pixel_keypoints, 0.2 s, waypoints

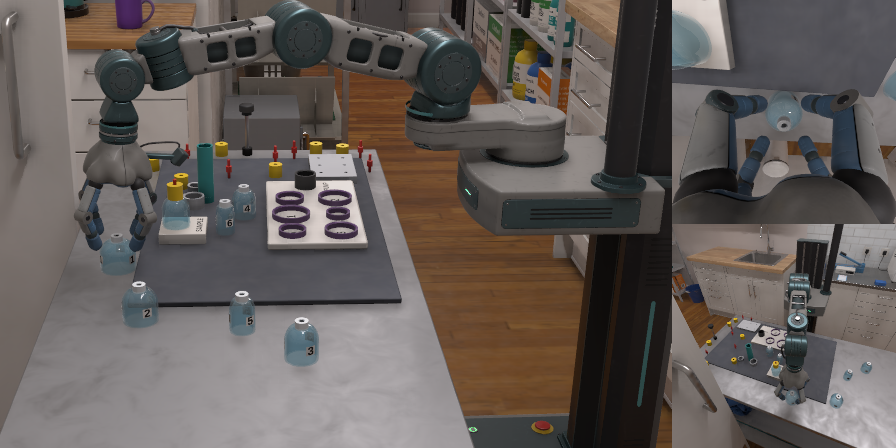R -356 15 1754, -9 93 35, -59 23 -77, 66, tips 0 -42 158, 43 0 158, 0 43 157, -43 0 158. Camera 743, 2 -93 -38

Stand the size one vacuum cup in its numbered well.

R284430505298525502265541509t500507500i492500500m500492500r508500500
